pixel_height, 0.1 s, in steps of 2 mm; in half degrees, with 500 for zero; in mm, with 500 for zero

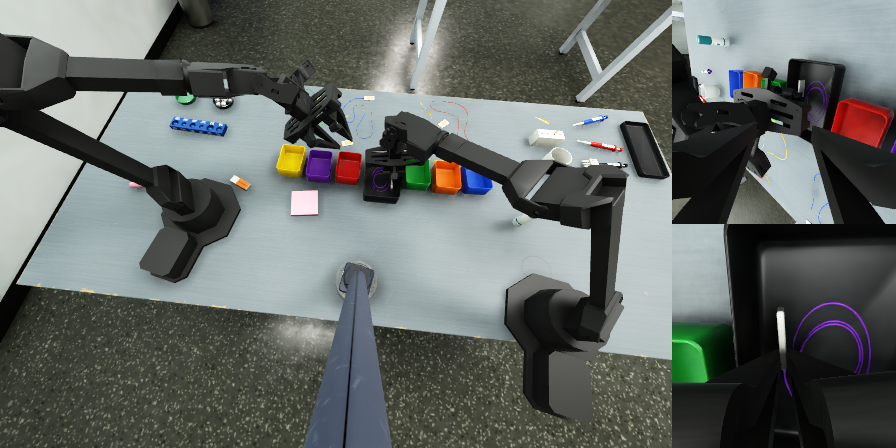R 162 618 395, 12 99 -1, -99 12 4, 3. L 14 435 375, 72 69 -1, -69 72 5, 36. Camera 1503, 0 93 38, 100 0 0

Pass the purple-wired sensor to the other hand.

R391176445499500501497 L341139534500500500500
